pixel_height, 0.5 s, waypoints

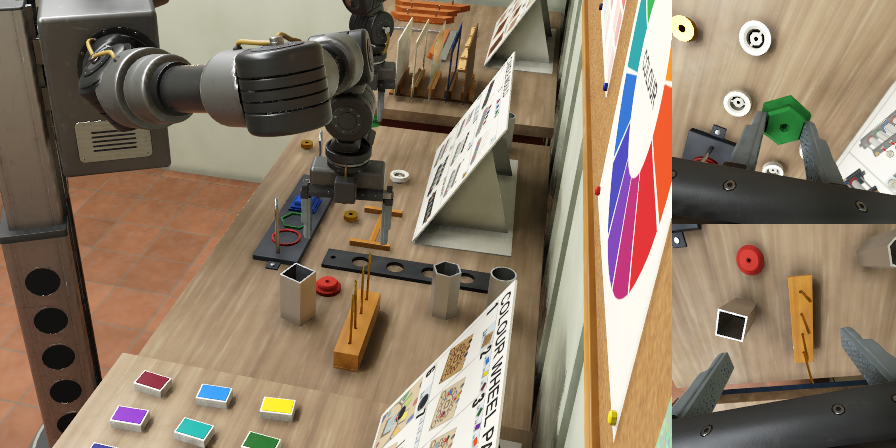R 27 677 1086, 0 100 0, 99 0 -12, 110. L 88 743 1696, 1 100 1, 100 -1 -5, 36. Base. Camera 860, 1 52 85, 100 -2 0

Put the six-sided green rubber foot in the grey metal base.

R345232183500500500500 L333121169499481501491 B500500500
